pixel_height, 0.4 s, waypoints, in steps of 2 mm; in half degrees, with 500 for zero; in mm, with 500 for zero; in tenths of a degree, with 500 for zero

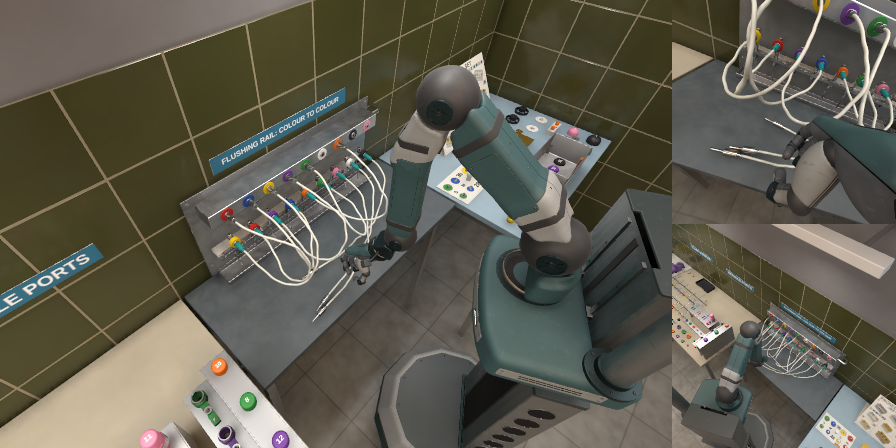R 53 873 559, -14 93 -33, -55 20 81, 8, tips 18 31 106, 18 63 107, 7 44 74. Base. Camera 983, 1 75 66, 100 -1 0

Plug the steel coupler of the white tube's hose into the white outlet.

R335287024519475508501t500500500i500500500m500500500 B500500500
